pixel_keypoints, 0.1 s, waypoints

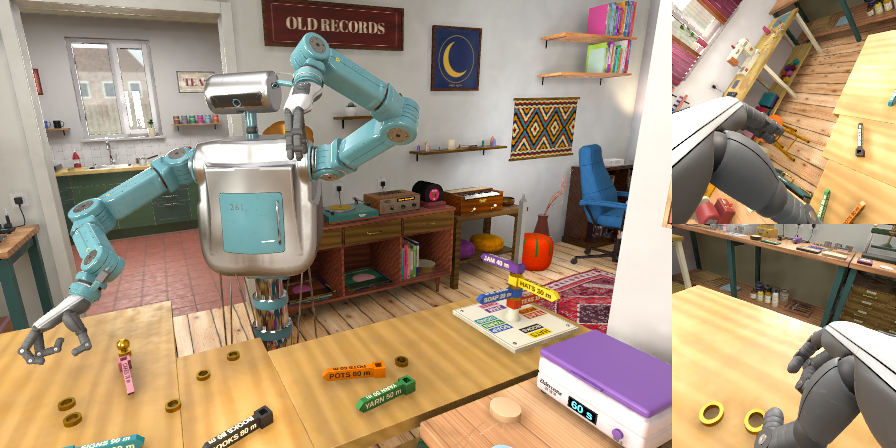R -571 285 816, 30 92 -24, -87 16 -47, 28, tips 16 17 107, 16 77 107, 6 43 75. L -75 -149 805, 3 96 26, 10 -26 96, 96, tips 15 12 123, 21 -106 124, 4 -106 125. Base. Camera 559, -3 -96 -26

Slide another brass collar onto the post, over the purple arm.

R221655499240735497217746501t500502500i500499500m500500500 L459297500 B500500500
